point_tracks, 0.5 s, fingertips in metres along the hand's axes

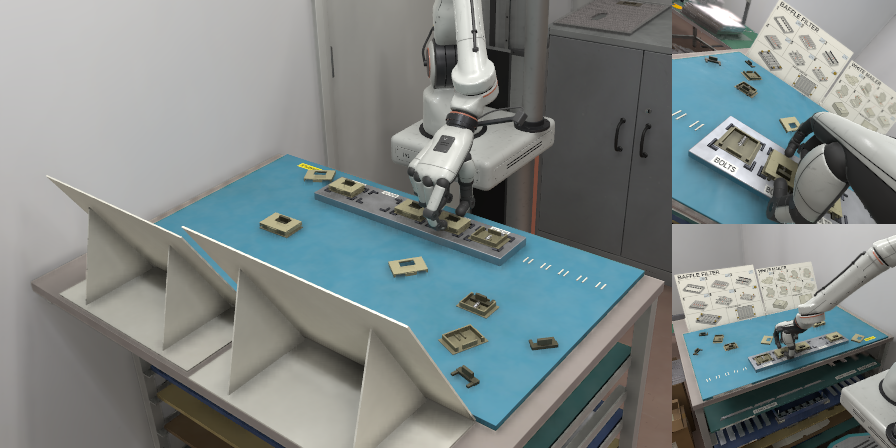R 234 0 1720, 10 90 43, -67 38 -64, 25, tips 24 35 154, 24 99 156, 9 64 89, -14 61 80, -32 60 72. Base. Camera 904, -7 -87 -50
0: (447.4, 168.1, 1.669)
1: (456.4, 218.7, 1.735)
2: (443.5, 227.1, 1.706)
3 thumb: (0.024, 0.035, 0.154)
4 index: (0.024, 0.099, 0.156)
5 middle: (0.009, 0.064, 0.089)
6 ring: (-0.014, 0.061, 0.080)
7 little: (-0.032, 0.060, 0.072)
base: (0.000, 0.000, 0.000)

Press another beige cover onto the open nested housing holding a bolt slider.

0: (447.5, 170.4, 1.672)
1: (456.6, 220.6, 1.738)
2: (443.4, 229.2, 1.709)
3 thumb: (0.024, 0.034, 0.154)
4 index: (0.024, 0.100, 0.156)
7 little: (-0.031, 0.060, 0.072)
